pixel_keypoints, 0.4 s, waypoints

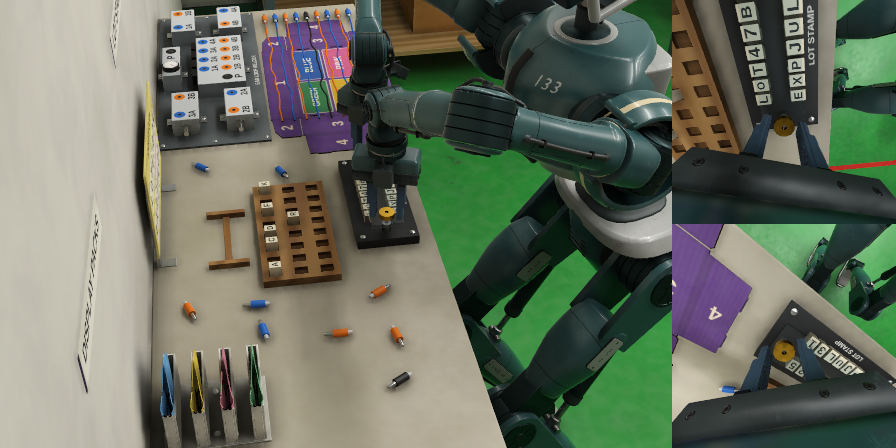R 61 -145 1823, 1 78 62, 83 34 -44, 36. L 88 -24 1666, 3 79 61, 98 11 -19, 36. Base. Camera 1083, -2 -78 -62

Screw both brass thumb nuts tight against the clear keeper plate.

R531304500526383496535388504 L549393500555480502544478498 B500500500
